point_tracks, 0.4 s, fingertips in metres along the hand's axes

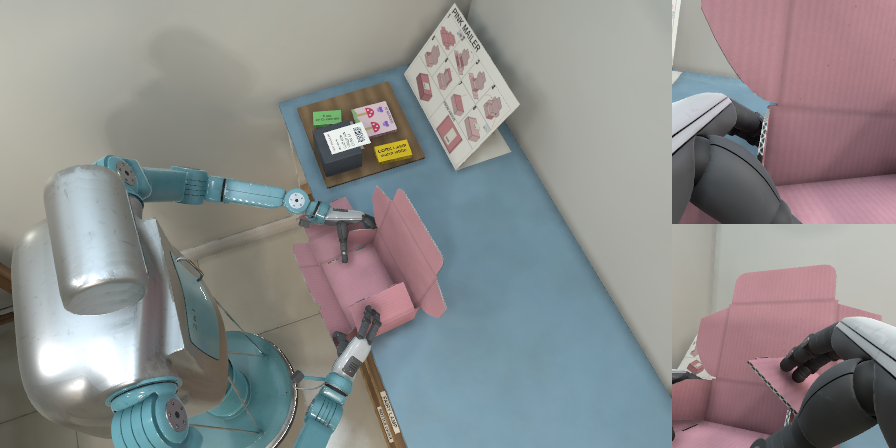R 43 232 1291, 4 -57 82, 70 -57 -43, 94, tips 16 -12 119, 21 97 125, 4 97 125. L 81 62 1449, 48 86 14, -88 48 5, 96, tips 18 19 121, 20 -106 124, 4 -106 126. Base. Camera 1354, -4 -44 -90
0: (352.8, 360.9, 1.193)
1: (336.4, 333.1, 1.315)
2: (371.0, 309.4, 1.267)
3 thumb: (0.016, -0.012, 0.119)
4 index: (0.021, 0.097, 0.125)
5 middle: (0.004, 0.097, 0.125)
10: (343.8, 207.1, 1.431)
11: (346.3, 257.0, 1.451)
12: (384.8, 236.0, 1.446)
13 thumb: (0.018, 0.019, 0.121)
14 index: (0.020, -0.106, 0.124)
15 middle: (0.004, -0.106, 0.126)
base: (0.000, 0.000, 0.000)

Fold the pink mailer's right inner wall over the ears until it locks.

0: (353.6, 360.6, 1.194)
1: (337.6, 332.5, 1.316)
2: (370.7, 309.6, 1.270)
3 thumb: (0.014, -0.009, 0.119)
4 index: (0.021, 0.098, 0.126)
5 middle: (0.005, 0.093, 0.125)
10: (343.4, 208.8, 1.430)
11: (345.9, 258.3, 1.452)
12: (383.7, 237.9, 1.448)
13 thumb: (-0.010, 0.010, 0.118)
14 index: (0.022, -0.105, 0.124)
15 middle: (0.004, -0.107, 0.126)
